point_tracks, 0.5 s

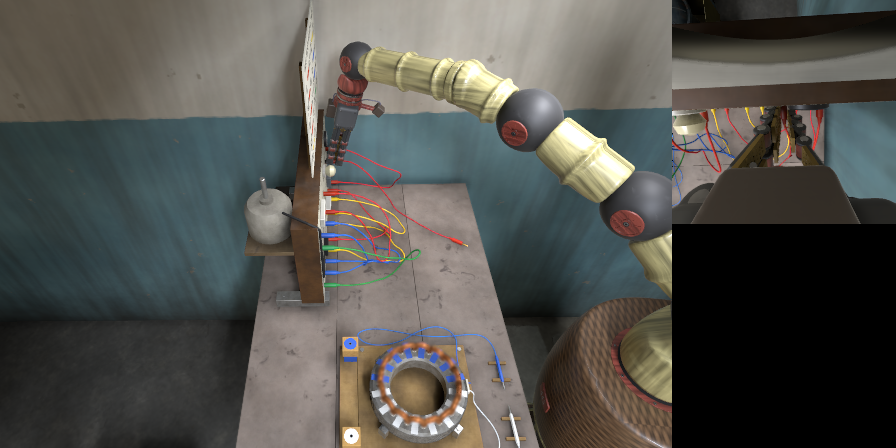R -3 -184 1219, -19 68 71, 2 -72 69, 9. Base. Camera 984, -3 -68 -73
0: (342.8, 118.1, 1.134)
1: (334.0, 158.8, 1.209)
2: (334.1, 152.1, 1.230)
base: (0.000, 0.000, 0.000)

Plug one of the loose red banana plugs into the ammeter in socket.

0: (342.1, 118.2, 1.137)
1: (333.4, 160.4, 1.207)
2: (333.7, 150.7, 1.237)
base: (0.001, 0.000, 0.001)
